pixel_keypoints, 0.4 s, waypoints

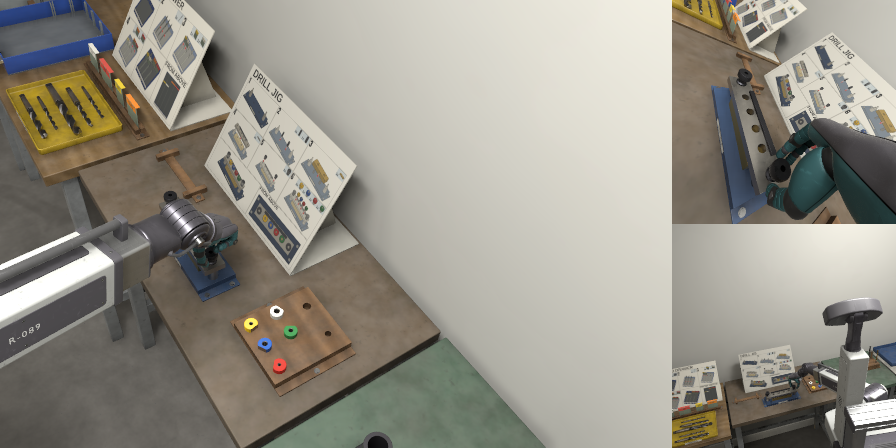R -261 61 1290, -8 70 71, 28 -67 68, 34, tips 16 22 122, 23 72 123, 6 72 123, -8 31 77, -18 32 69. Base. Camera 1093, 9 -68 -72

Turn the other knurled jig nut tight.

R371481500381552506369530496t500500500i500500500m500500500r500500500l500500501
